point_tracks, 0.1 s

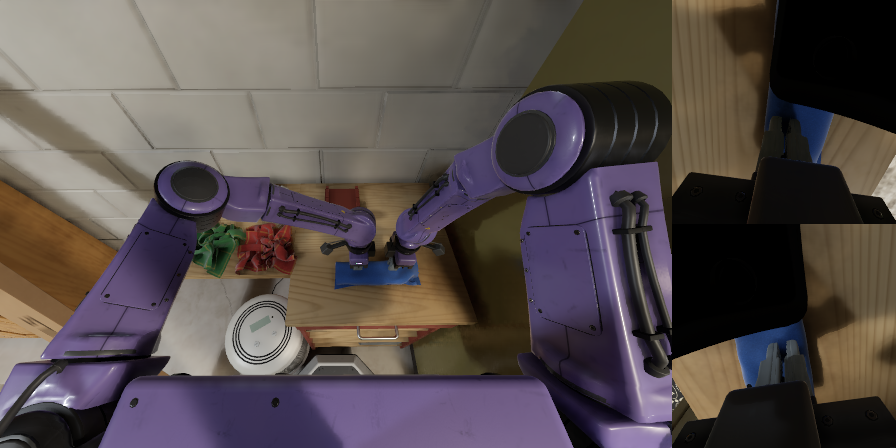R 179 128 702, -6 58 81, 0 -81 58, 8. L 67 127 701, 6 58 81, -1 81 -58, 8. Base. Head 0 54. Camera 1531, 0 -58 -81
0: (403.8, 244.5, 0.605)
1: (392.8, 267.9, 0.694)
2: (391.4, 259.7, 0.710)
10: (357.3, 244.0, 0.604)
11: (356.7, 267.5, 0.693)
12: (356.3, 259.4, 0.709)
base: (0.000, 0.000, 0.000)
head: (-0.001, 0.949)

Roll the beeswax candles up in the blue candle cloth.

0: (403.8, 245.3, 0.605)
1: (392.8, 268.8, 0.693)
2: (391.4, 260.3, 0.710)
10: (357.3, 244.8, 0.604)
11: (356.7, 268.4, 0.693)
12: (356.3, 260.0, 0.710)
head: (-0.001, 0.946)
